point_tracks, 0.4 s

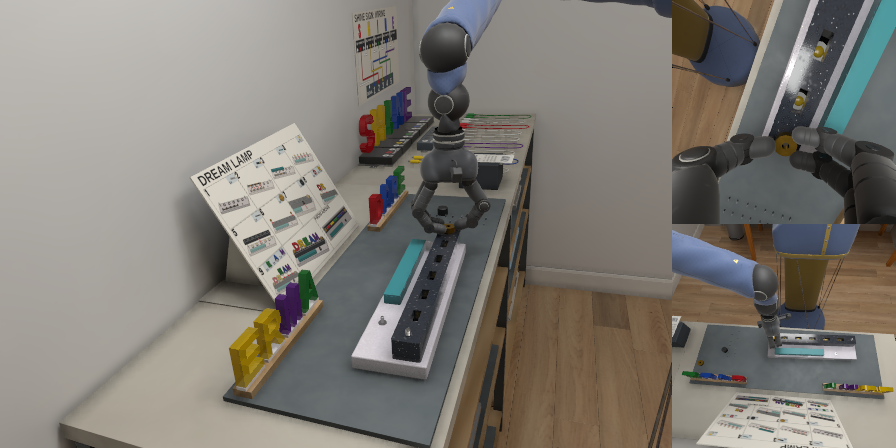R 234 11 1093, 9 92 38, -99 6 9, 17, tips 0 -21 159, 15 18 161, -15 18 160. Base. Camera 1392, -9 -92 -39
0: (447.9, 173.0, 1.046)
1: (457.2, 227.9, 1.091)
2: (439.4, 229.0, 1.094)
3: (0.000, -0.021, 0.159)
4: (0.015, 0.018, 0.161)
5: (-0.015, 0.018, 0.160)
base: (0.000, 0.000, 0.000)

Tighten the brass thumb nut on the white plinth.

0: (446.7, 173.3, 1.048)
1: (455.9, 225.4, 1.104)
2: (439.1, 231.7, 1.084)
3: (0.000, -0.025, 0.158)
4: (0.015, 0.022, 0.161)
5: (-0.015, 0.022, 0.160)
